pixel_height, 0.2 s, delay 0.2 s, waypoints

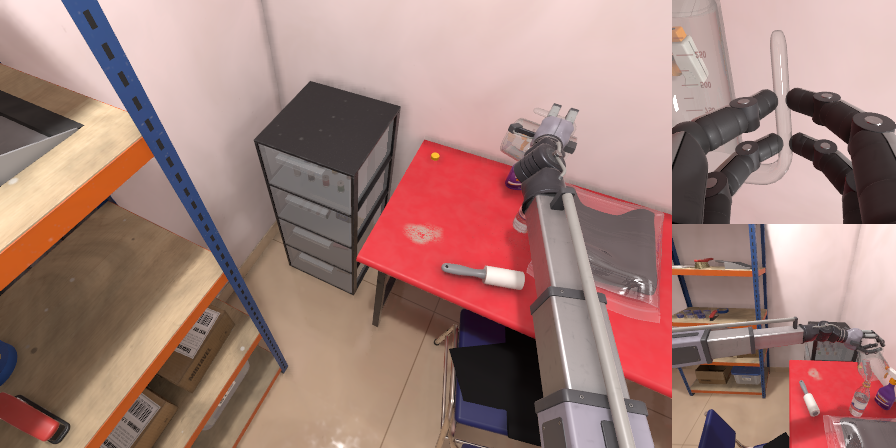R 520 596 733, 53 19 83, 11 -98 15, 5, tips 18 -11 146, 18 9 146, -18 11 146, -18 -9 146. Camera 976, -3 81 59, 100 4 0

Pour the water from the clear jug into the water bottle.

R560119382503500503495t501508497i501488495m501484493r500517492
